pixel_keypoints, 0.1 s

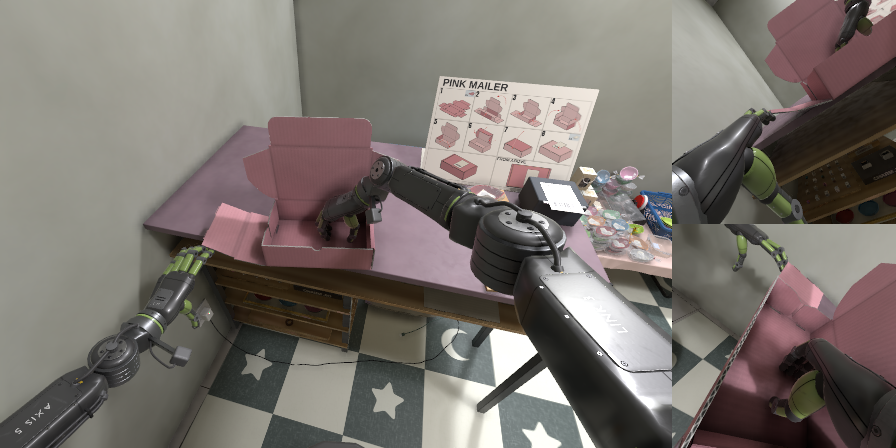R 5 33 751, 1 70 71, -98 -14 14, 41, tips 14 17 124, 20 73 125, 4 74 125, -13 74 122, -27 77 109. L -301 146 688, 18 10 98, -14 99 -8, 96, tips 15 36 106, 20 -128 108, 4 -130 108, -13 -131 104, -31 -125 84. Base. Head 3 46. Camera 1368, 0 -71 -70

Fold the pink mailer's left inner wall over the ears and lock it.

R500476512511530511490526508t501504500i501502501m500501500l500500500 L323576477359617470378543473t500500500i501498499m500500500r500500500l500500500 B500500500
